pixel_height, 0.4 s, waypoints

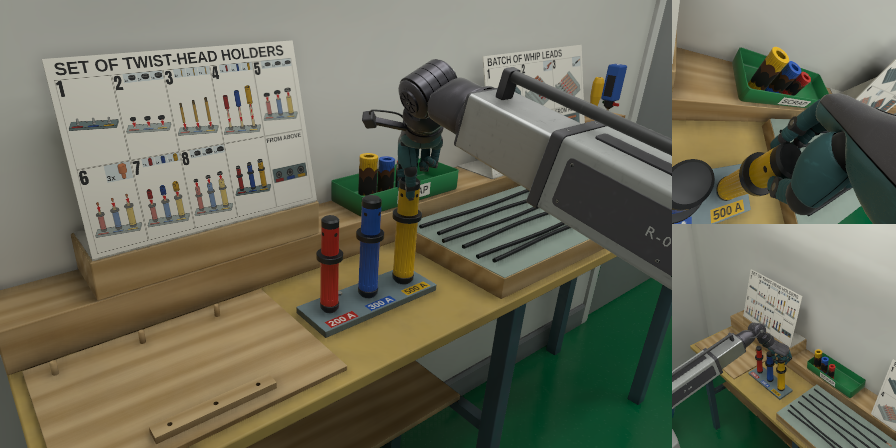R 134 364 931, 0 100 1, 9 -1 100, 27, tips 10 24 121, 25 64 123, 5 68 123, -8 29 65, -17 31 57. Base. Camera 572, 1 43 90, 100 -1 0

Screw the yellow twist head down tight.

R406185210500501500503t499499500i499502500m498501500r500499500l501499501 B500500500
